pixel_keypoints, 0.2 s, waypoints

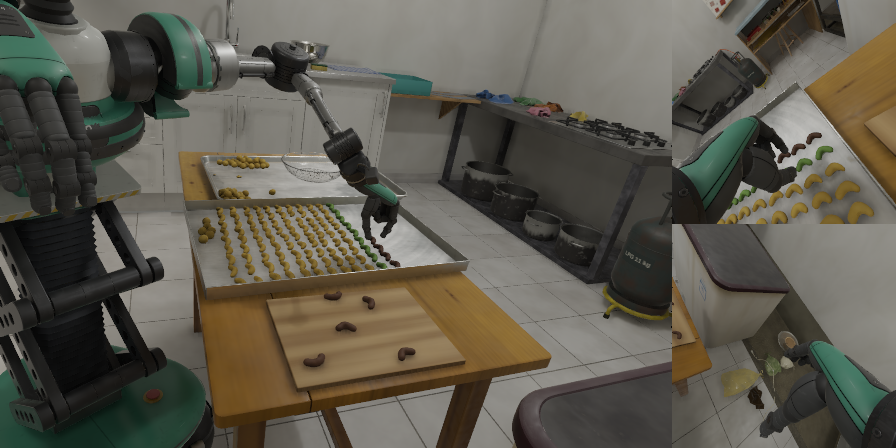R -249 -45 389, -13 90 41, 76 36 -54, 96, tips 15 -12 123, 21 106 124, 4 106 125, -13 107 122, -28 104 102. L 91 20 1007, -13 90 42, -91 6 -41, 12, tips 15 -28 125, 15 -66 126, 7 -44 74, -10 -41 65, -21 -39 59. Base. Camera 490, 13 -90 -41

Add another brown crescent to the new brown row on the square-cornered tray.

R193198500 L548452440533531444543529442t500500500i500500500m499501500r500500500l500501499 B500500500
